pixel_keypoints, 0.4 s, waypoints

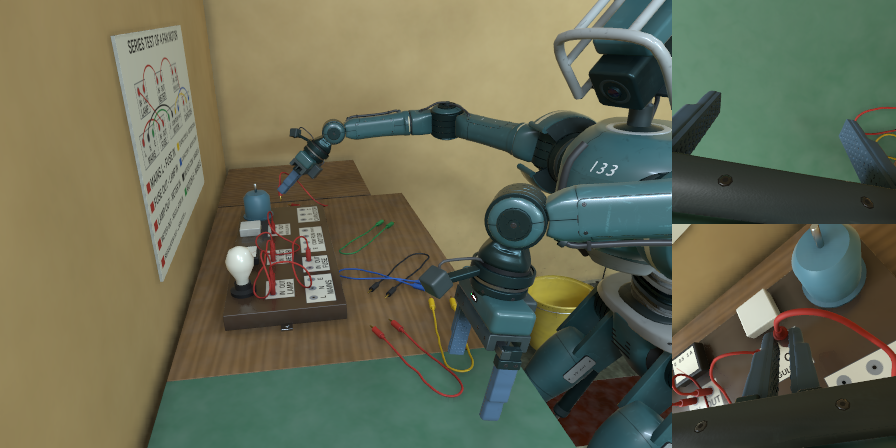R -144 -98 1446, -66 72 22, 20 -12 97, 11. L 166 183 637, -14 92 37, -10 -38 92, 110. Base. Camera 595, -5 -92 -38

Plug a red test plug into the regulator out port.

R468416492439465496440462489 L659594501
